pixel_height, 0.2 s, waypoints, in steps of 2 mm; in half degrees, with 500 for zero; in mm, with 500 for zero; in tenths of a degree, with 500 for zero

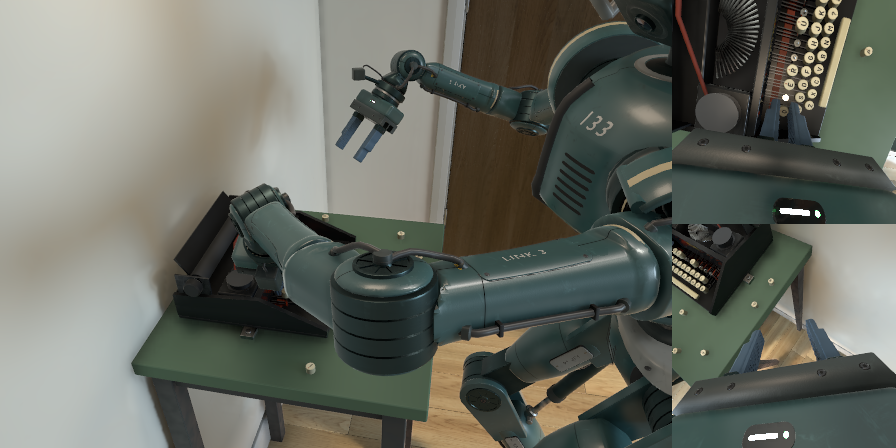R 16 542 1039, -59 72 -36, -54 -1 84, 60. L -98 586 656, 6 93 35, 98 2 -21, 13. Base. Camera 1444, -2 58 82, 100 3 0

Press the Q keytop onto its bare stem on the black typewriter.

R349149450500500500500 L286291425498501499487 B500500500
